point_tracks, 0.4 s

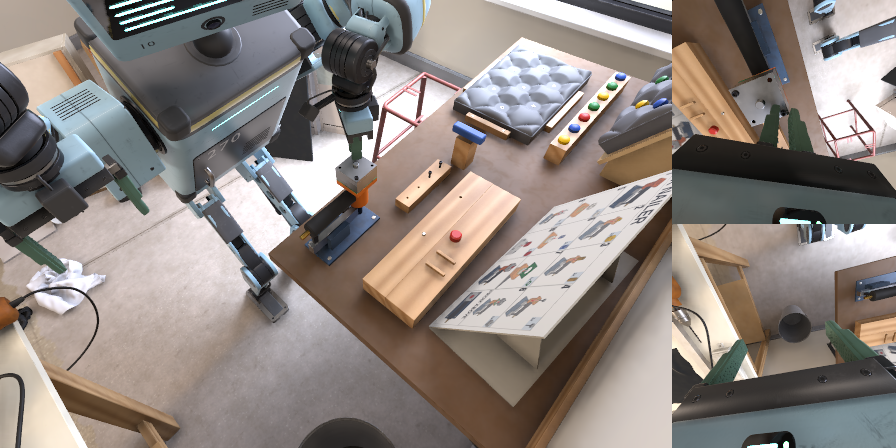R -308 12 520, 8 57 81, 70 -62 36, 110. L 39 -150 810, 8 57 82, -21 -79 57, 14. Base. Camera 768, -8 -57 -82
0: (33.6, 168.7, 0.422)
1: (50.3, 264.7, 0.496)
2: (141.6, 201.9, 0.543)
10: (351.6, 100.3, 0.712)
11: (352.2, 143.2, 0.820)
12: (356.1, 154.6, 0.801)
base: (0.000, 0.000, 0.000)

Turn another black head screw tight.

0: (33.7, 168.8, 0.422)
1: (50.4, 264.8, 0.496)
2: (141.7, 201.9, 0.543)
10: (351.7, 100.4, 0.712)
11: (353.1, 145.6, 0.816)
12: (355.4, 152.4, 0.804)
